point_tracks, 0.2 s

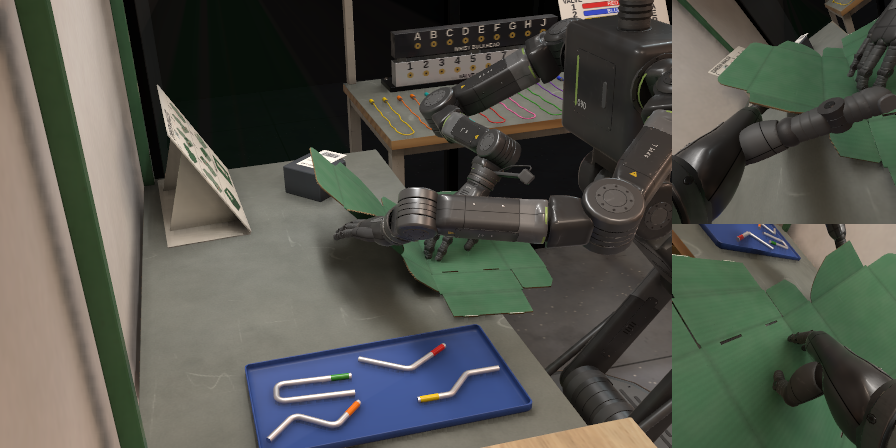R 270 52 1653, 3 91 41, -84 25 -49, 70, tips 22 40 116, 22 120 118, 2 130 118, -14 121 116, -36 121 88. L 81 76 1456, -6 79 61, 51 55 -66, 96, tips 122 -1 31, 24 -139 102, 4 -152 104, -17 -142 100, -36 -121 88. Base. Camera 1646, -6 -90 -44
0: (463.9, 195.1, 1.604)
1: (477.5, 241.6, 1.675)
2: (445.6, 252.8, 1.631)
3: (0.022, 0.040, 0.116)
4: (0.022, 0.120, 0.118)
5: (0.002, 0.130, 0.118)
6: (-0.014, 0.121, 0.116)
7: (-0.036, 0.121, 0.088)
10: (384.4, 212.4, 1.383)
11: (395.2, 281.9, 1.418)
12: (361.6, 245.8, 1.495)
13: (0.122, -0.001, 0.031)
14: (0.024, -0.139, 0.102)
15: (0.004, -0.152, 0.104)
16: (-0.017, -0.142, 0.100)
17: (-0.036, -0.121, 0.088)
base: (0.000, 0.000, 0.000)

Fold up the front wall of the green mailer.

0: (461.8, 200.5, 1.608)
1: (476.9, 245.3, 1.681)
2: (445.2, 257.9, 1.639)
3: (0.021, 0.039, 0.117)
5: (0.003, 0.128, 0.120)
6: (-0.014, 0.121, 0.117)
10: (404.8, 191.4, 1.377)
11: (416.4, 262.3, 1.407)
12: (381.3, 228.6, 1.486)
13: (0.122, -0.001, 0.032)
14: (0.025, -0.136, 0.106)
15: (0.004, -0.152, 0.103)
